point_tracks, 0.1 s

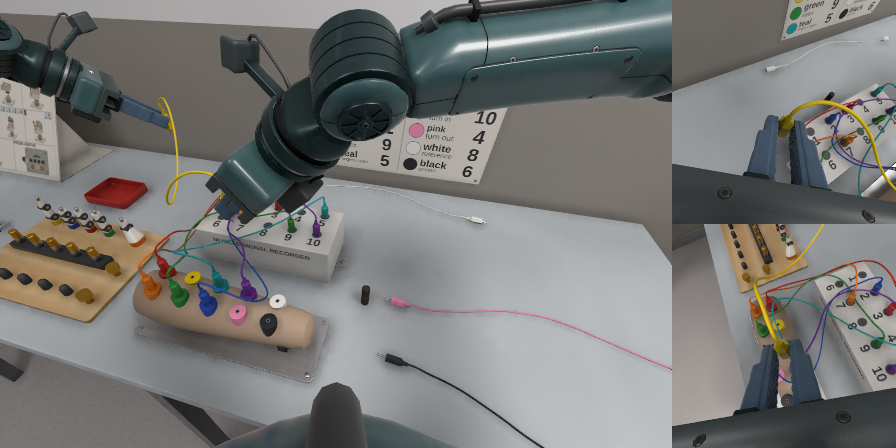R -117 -24 345, -63 34 70, 42 -60 67, 13. L -321 -192 548, 63 20 75, 57 54 -62, 13. Base. Head 0 42. Camera 484, 0 -74 -67
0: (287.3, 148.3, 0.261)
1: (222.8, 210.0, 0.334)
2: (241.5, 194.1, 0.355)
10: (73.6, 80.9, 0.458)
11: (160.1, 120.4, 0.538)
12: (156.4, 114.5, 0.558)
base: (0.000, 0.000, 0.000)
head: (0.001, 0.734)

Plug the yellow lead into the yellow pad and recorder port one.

0: (285.7, 148.6, 0.260)
1: (225.3, 207.2, 0.337)
2: (236.8, 197.4, 0.351)
10: (72.3, 81.0, 0.458)
11: (158.4, 119.2, 0.542)
12: (156.1, 115.6, 0.554)
